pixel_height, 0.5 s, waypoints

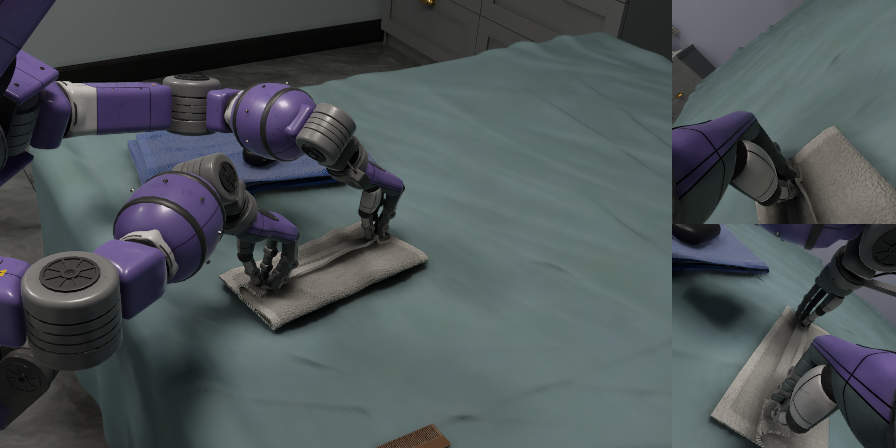R -71 739 1014, -1 100 -1, 80 1 60, 1, tips 15 34 124, 21 49 125, 4 49 126, -12 47 122. L 103 738 1147, 0 100 0, -80 -1 -60, 1, tips 14 -32 125, 21 -48 125, 4 -49 124, -13 -47 122. Camera 767, 3 54 84, 100 -5 0

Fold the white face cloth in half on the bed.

R262275026500501500504t500497500i500510501m499512500r499513500 L378228027500500500502t502500498i501487502m500487501r500487500
